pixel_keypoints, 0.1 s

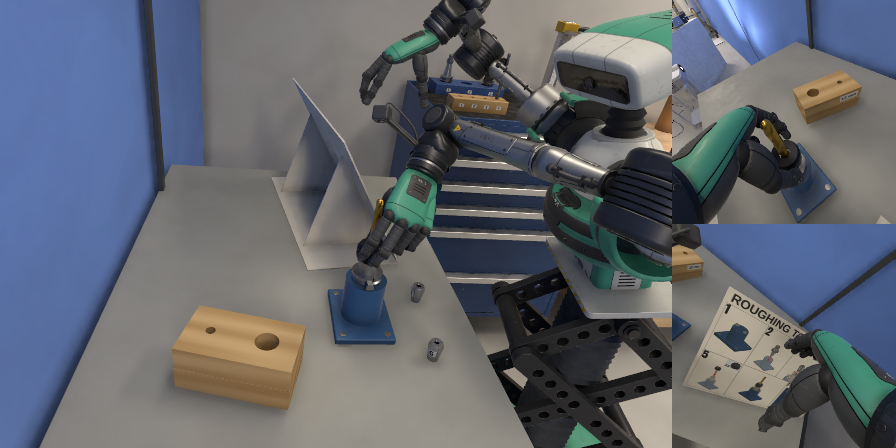R 118 -242 935, -12 86 50, -99 -4 -16, 96, tips 15 -12 123, 21 106 124, 4 106 125, -13 107 122, -28 104 102. L 54 37 747, -47 74 48, 14 -47 87, 42, tips 15 -17 124, 24 -74 125, 6 -74 125, -10 -40 66, -21 -39 59. Base. Camera 1392, 11 -86 -50

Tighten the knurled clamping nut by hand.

R570219499 L574447493536522495530548502t500499499i500502500m500502500r500500500l500500500 B500500500
